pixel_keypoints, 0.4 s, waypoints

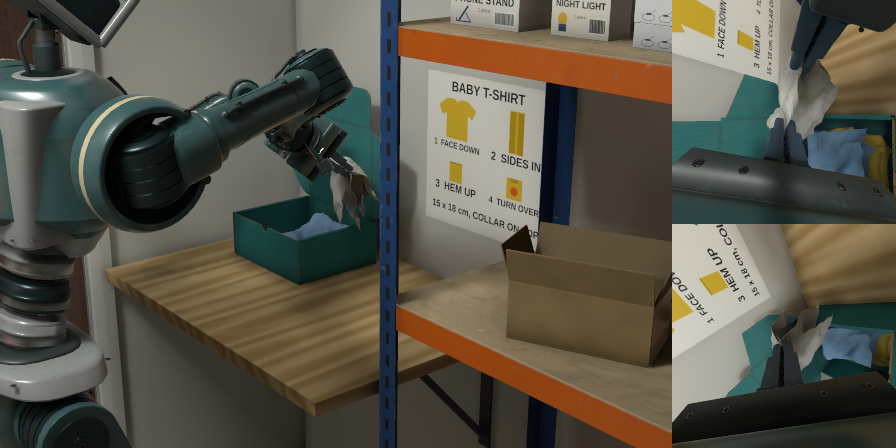R 16 -107 1949, 55 36 75, -59 81 4, 3. L -15 -134 2026, 78 57 26, -59 81 2, 4. Base. Camera 754, -1 -95 -31

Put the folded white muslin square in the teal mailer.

R472377499510411500505421500 L445347500489404500494394500 B497498558
